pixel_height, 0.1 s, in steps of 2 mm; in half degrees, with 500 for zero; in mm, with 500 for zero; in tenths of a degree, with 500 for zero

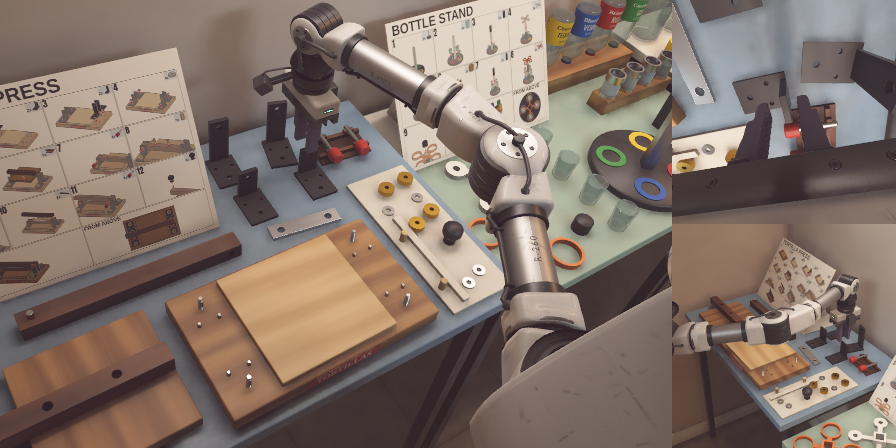R 38 781 893, 1 100 1, -53 0 85, 28. Base. Camera 1666, 9 74 66, 99 -12 0

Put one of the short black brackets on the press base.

R309136443500501501500
